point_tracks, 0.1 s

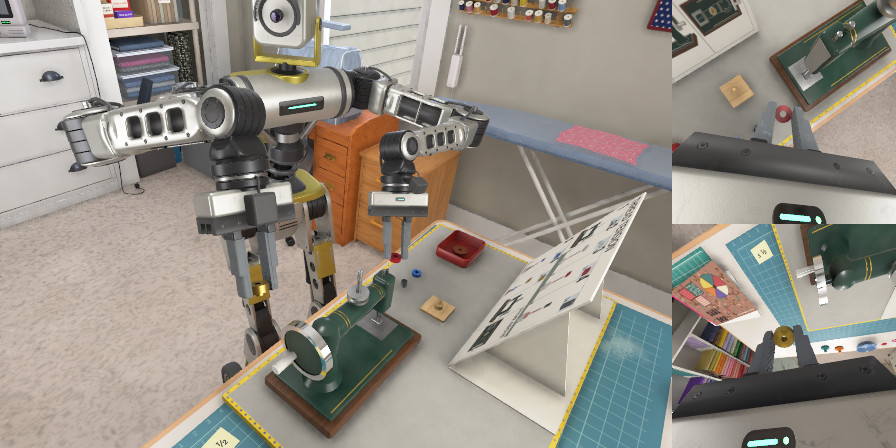R -98 75 535, 12 98 14, 74 -18 65, 27. L 119 57 851, -2 100 6, -100 -1 -8, 23. Base. Camera 1519, 6 -84 -55
0: (242.5, 187.1, 0.518)
1: (240.2, 287.8, 0.520)
2: (272.2, 277.7, 0.550)
10: (396.8, 191.3, 0.843)
11: (384.4, 251.7, 0.849)
12: (405.6, 251.9, 0.853)
base: (0.000, 0.000, 0.000)

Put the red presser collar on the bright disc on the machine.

0: (242.4, 186.9, 0.518)
1: (243.2, 286.6, 0.523)
2: (269.2, 278.4, 0.547)
10: (399.8, 169.0, 0.807)
11: (386.4, 232.0, 0.814)
12: (406.8, 232.8, 0.815)
